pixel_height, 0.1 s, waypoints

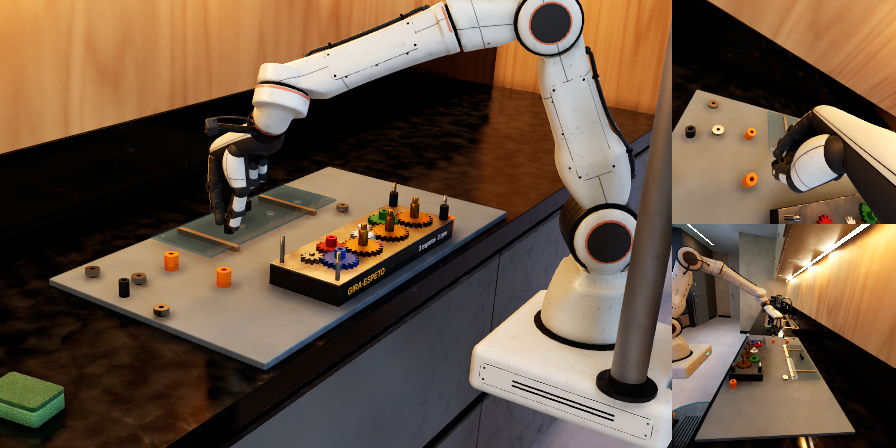R -154 604 1588, -3 100 0, -48 -2 87, 7, tips 22 53 176, 34 82 178, 8 80 177, -14 61 79, -31 60 72. Base. Camera 736, 2 36 93, 100 -5 0

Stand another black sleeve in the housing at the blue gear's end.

R262211147499515497493t501510497i499495498m500497499r500500500l501499501 B500500500
